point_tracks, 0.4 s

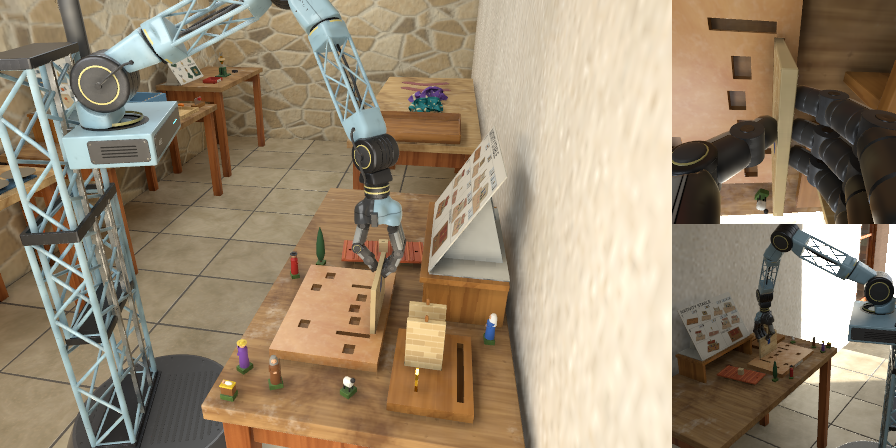R 110 97 1237, 7 94 34, 97 1 -23, 6, tips 0 -16 175, 30 14 178, 0 14 178, -30 14 178. Camera 789, -2 -90 -45
0: (377.4, 216.8, 1.196)
1: (374.4, 262.2, 1.240)
2: (384.8, 262.4, 1.234)
3: (0.000, -0.016, 0.175)
4: (0.030, 0.014, 0.178)
5: (0.000, 0.014, 0.178)
6: (-0.030, 0.014, 0.178)

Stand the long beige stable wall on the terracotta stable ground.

0: (377.6, 216.3, 1.194)
1: (375.7, 261.8, 1.237)
2: (383.8, 262.0, 1.233)
3: (0.000, 0.005, 0.165)
4: (0.030, 0.002, 0.173)
5: (0.000, 0.001, 0.173)
6: (-0.030, 0.001, 0.173)
